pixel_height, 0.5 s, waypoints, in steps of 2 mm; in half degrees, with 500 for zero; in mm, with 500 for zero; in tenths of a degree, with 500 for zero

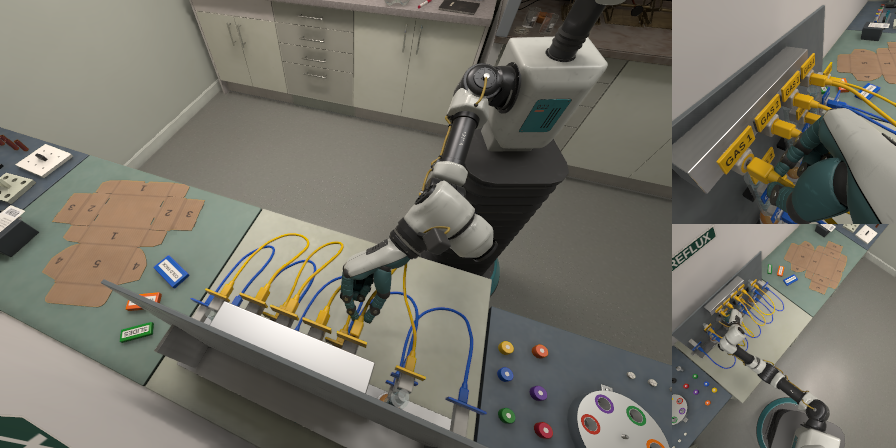R 24 518 169, -11 74 -66, -99 0 17, 0, tips 15 36 124, 16 56 125, 6 44 74, -10 40 66, -21 39 59. Base. Camera 1679, -3 82 57, 100 4 0

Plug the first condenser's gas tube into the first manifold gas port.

R361322580500500500500t503526489i505475488m500500496r500500496l501500497 B500500499
